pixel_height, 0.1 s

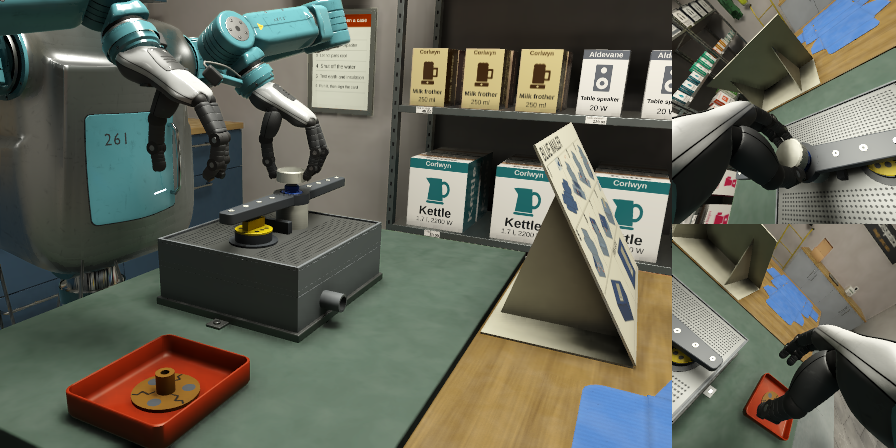R -178 115 678, 0 100 0, 89 0 -47, 70, tips 15 4 124, 24 90 125, 6 89 125. L -66 157 892, 0 100 0, -100 0 5, 38, tips 15 -19 124, 23 -72 126, 7 -72 125. Base. Camera 348, 1 26 96, 100 -3 0

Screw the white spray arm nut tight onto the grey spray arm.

R184163233500500500501t500500500i500500500m500500500 L291170191500500500485t501485497i499508499m500509498 B500500500
